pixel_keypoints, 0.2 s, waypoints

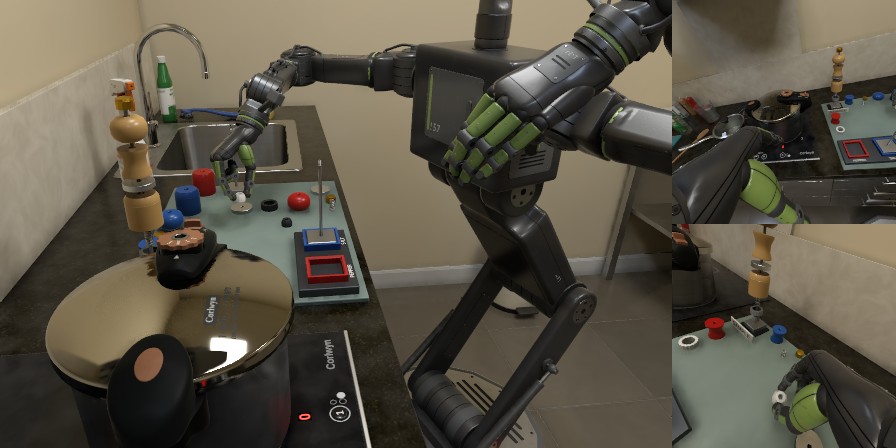R -198 -63 1041, 18 97 14, -87 23 -44, 6, tips 14 31 124, 17 61 125, 6 44 66, -10 40 58, -21 40 54. L 182 -81 585, -17 68 71, 90 -19 40, 96, tips 15 12 123, 21 -106 124, 4 -106 125, -13 -107 122, -28 -104 102. Base. Camera 487, 0 -90 -44

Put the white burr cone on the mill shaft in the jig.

R400349467420437471412441471t503517495i501484494m500500498r500500499l500500499 L703251500 B500500500
